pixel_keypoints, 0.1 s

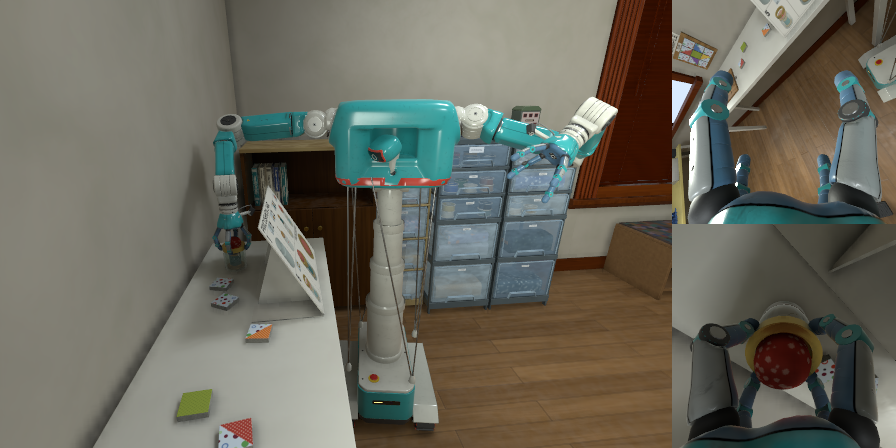R -349 78 1195, 1 94 35, 5 35 -94, 68, tips 0 -43 123, 42 0 122, 0 39 122, -39 0 122. L 478 -111 862, -70 71 4, -20 -24 95, 126, tips 0 73 123, 73 0 123, 0 -73 123, -73 0 123. Base. Camera 562, -2 -94 -35

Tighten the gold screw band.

R393490506404532498391545514t500534489i456500481m500459481r542500481 L727379498672426498715437498 B500500500
